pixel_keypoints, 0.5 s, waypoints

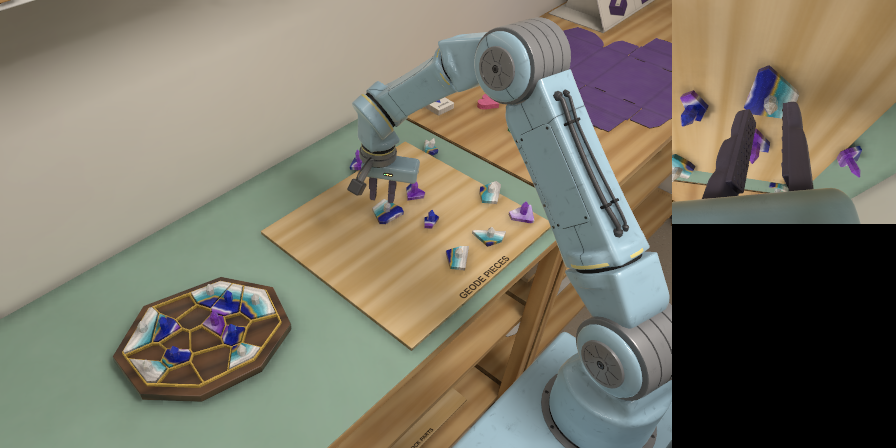R 80 -60 1247, 1 73 68, -97 -16 19, 24. Base. Camera 884, 0 -73 -68

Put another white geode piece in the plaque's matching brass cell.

R549376519557451518535446518 B500499500
